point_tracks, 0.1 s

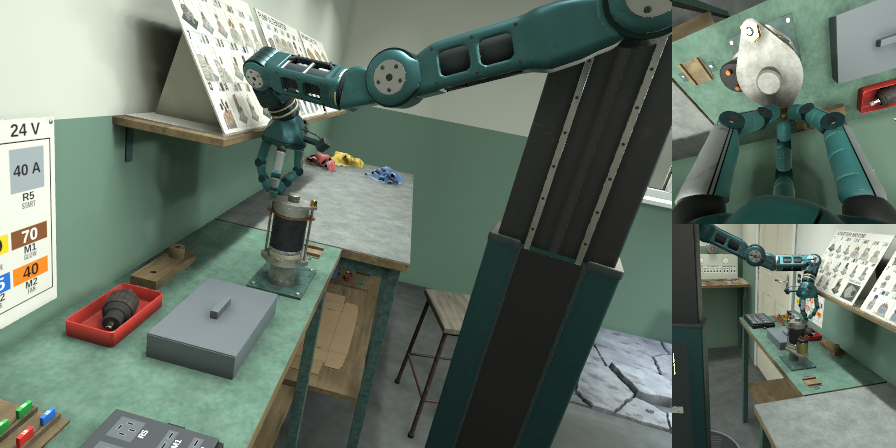R -132 -78 954, -24 92 32, -82 -2 -57, 11, tips 0 -14 153, 12 7 153, -12 7 152. Base. Camera 462, 18 -94 -31
0: (284.9, 131.2, 0.916)
1: (279.7, 186.8, 0.962)
2: (266.7, 185.8, 0.945)
3: (0.000, -0.014, 0.153)
4: (0.012, 0.007, 0.153)
5: (-0.012, 0.007, 0.152)
base: (0.000, 0.000, 0.000)

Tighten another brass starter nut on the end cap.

0: (284.8, 130.3, 0.915)
1: (280.1, 185.7, 0.964)
2: (266.4, 185.2, 0.942)
3: (0.000, -0.015, 0.152)
4: (0.013, 0.007, 0.152)
5: (-0.015, 0.009, 0.152)
